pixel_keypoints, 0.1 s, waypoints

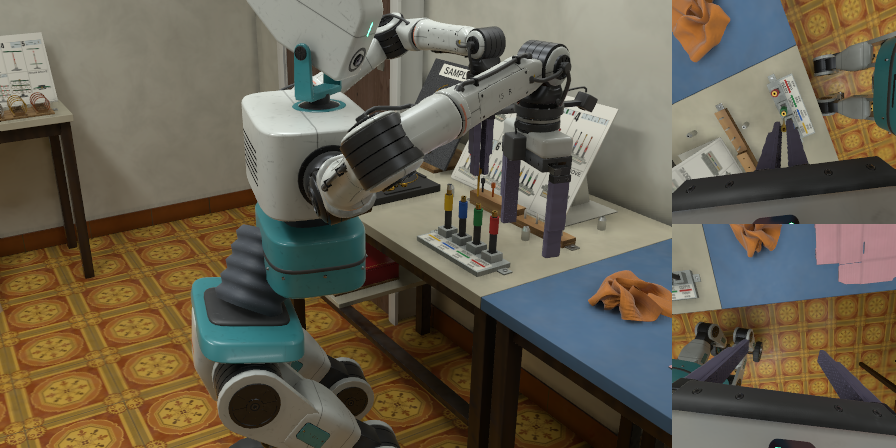R 298 11 1188, 2 92 39, 25 37 -90, 128. L 300 -116 1607, 2 92 38, -97 11 -21, 10. Base. Camera 718, -2 -92 -39

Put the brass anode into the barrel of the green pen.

R696399501 L645341498638425499647424498 B500500500
